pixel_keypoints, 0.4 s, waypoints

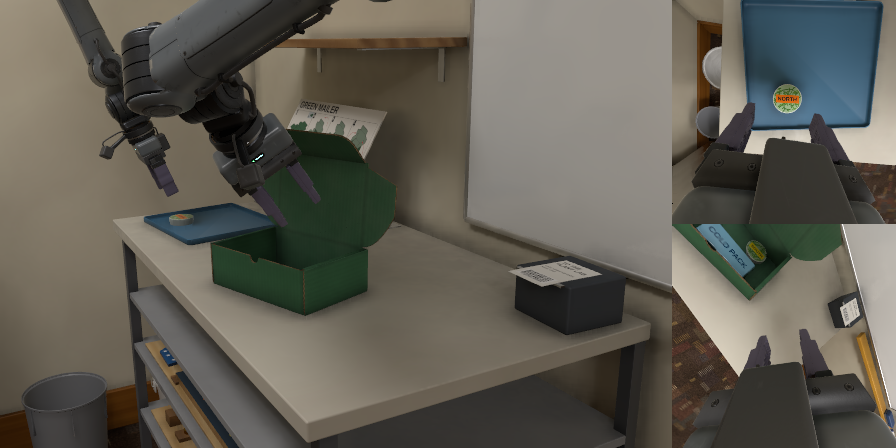R -56 -28 948, 45 61 65, 81 -58 -1, 44. L -392 -88 1636, 34 85 39, 42 23 -87, 79. Base. Camera 422, -1 -97 -25

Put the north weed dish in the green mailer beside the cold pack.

R410376500 L322418514350491517339479512 B500500500
